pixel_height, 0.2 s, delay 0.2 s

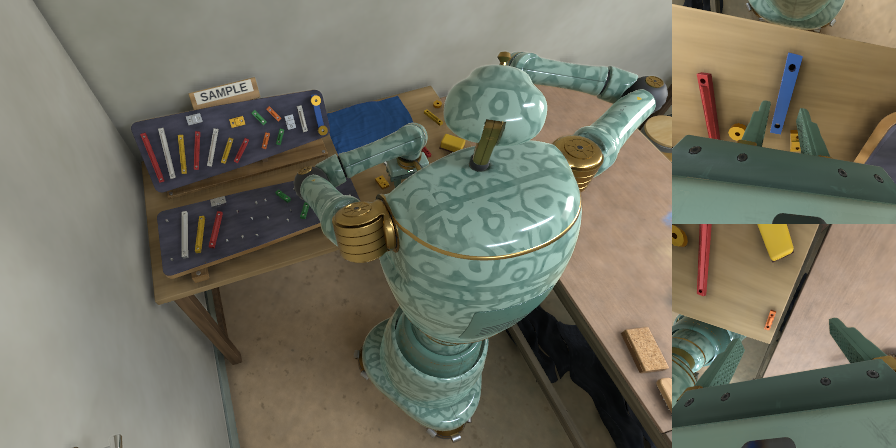R 436 945 937, -1 100 1, 60 0 80, 110. L 158 1059 812, 1 100 -1, -97 1 -24, 35. Base. Camera 1120, -4 84 54, 100 5 0

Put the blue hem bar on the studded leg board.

R498127175 L403192031500500501500 B500500500
